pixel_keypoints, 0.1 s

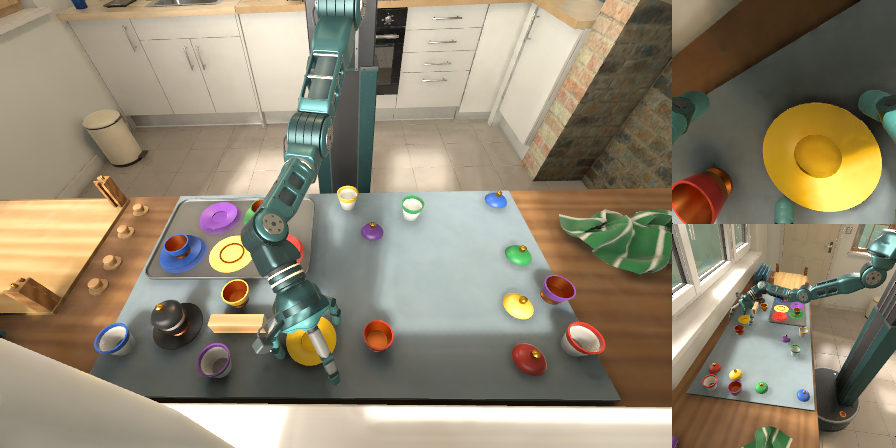R -37 234 568, 22 84 49, -47 -35 81, 128, tips 0 -72 153, 63 36 153, -63 36 153. Base. Camera 628, -4 -66 -75

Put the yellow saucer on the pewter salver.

R462616503497725509466648497t500501500i499500500m501500500 B500500500
